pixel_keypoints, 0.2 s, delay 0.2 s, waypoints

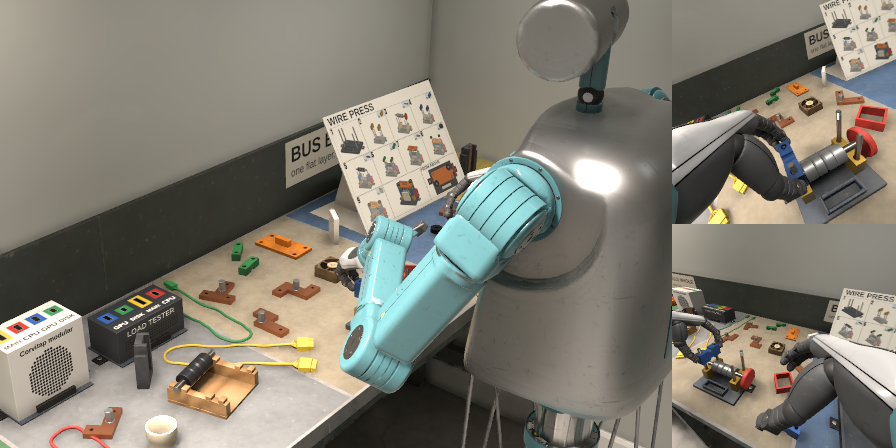R 273 -11 1888, -36 93 -5, -79 -28 54, 76, tips 15 1 124, 24 92 125, 7 93 126. L 63 125 1788, 23 71 67, 78 28 -56, 54, tips 15 -12 124, 24 -81 126, 7 -81 125. Base. Camera 1002, 1 -90 -44

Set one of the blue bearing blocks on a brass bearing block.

R652410500650500501612482499t500500500i500501499m500500499 L518549506542618509519603504t502472495i500514499m500513497 B500500500
